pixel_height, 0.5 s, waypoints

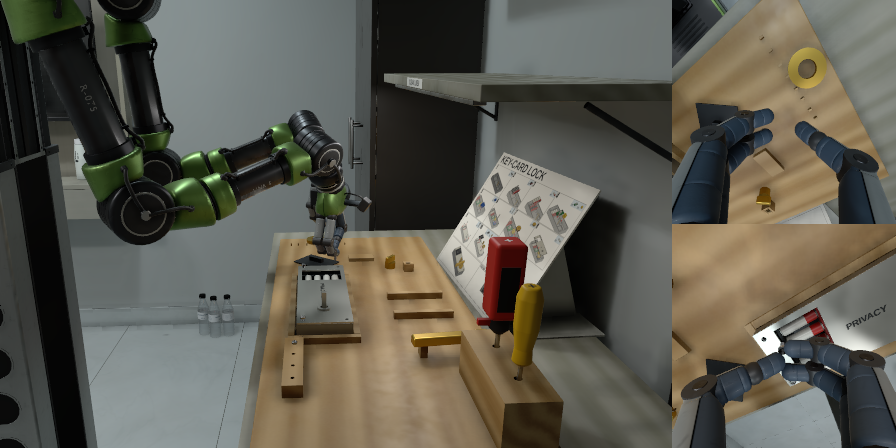R -9 380 1125, 0 100 0, -37 0 -93, 0, tips 0 -8 129, 12 9 132, -12 4 129. L -25 370 1375, 0 100 1, 61 0 79, 21, tips 0 20 145, 12 -19 146, -12 -19 146. Base. Camera 465, 0 27 96, 100 0 0

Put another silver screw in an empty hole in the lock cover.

R334256069501500499501t500503499i500496498m500500500 L325217096500500500499t500500500i500500500m500500500 B500500500
